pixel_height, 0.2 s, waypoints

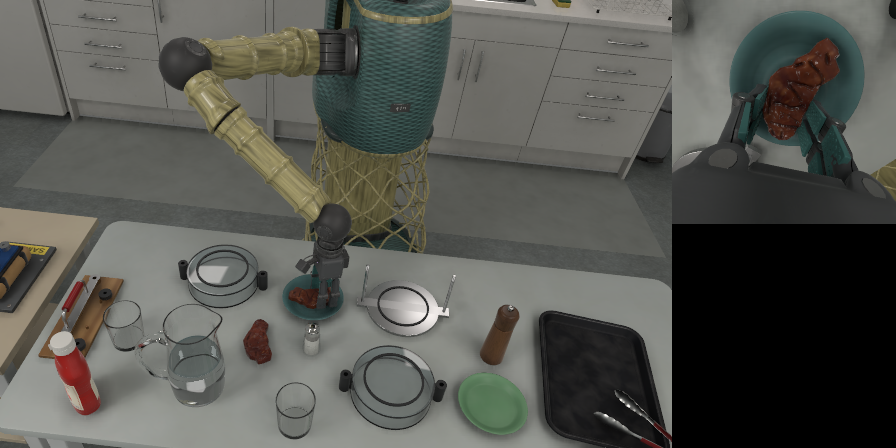R 43 1039 949, -3 100 -2, -28 1 96, 51. Base. Camera 1071, 5 65 76, 100 -7 0

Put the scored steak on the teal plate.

R323292031500500500497 B500500500
